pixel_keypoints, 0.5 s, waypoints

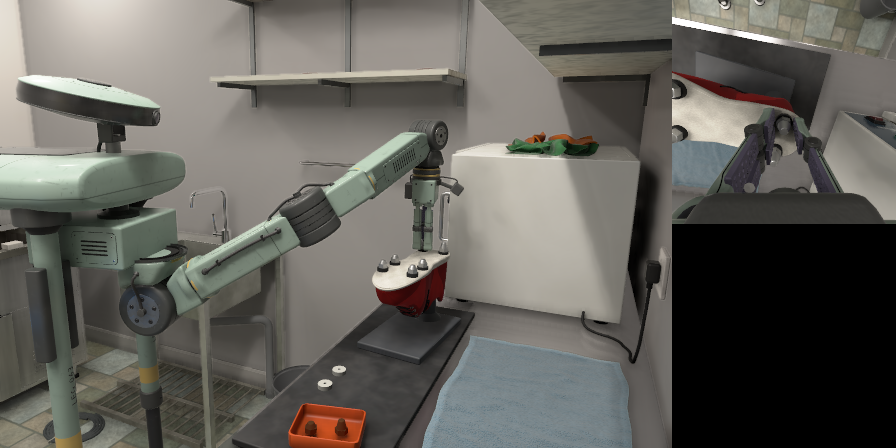R 207 39 1212, -1 98 21, 29 -20 94, 24. Base. Camera 1406, 0 -98 -21

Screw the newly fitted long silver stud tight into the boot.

R588448500593525503579520497 B500500500
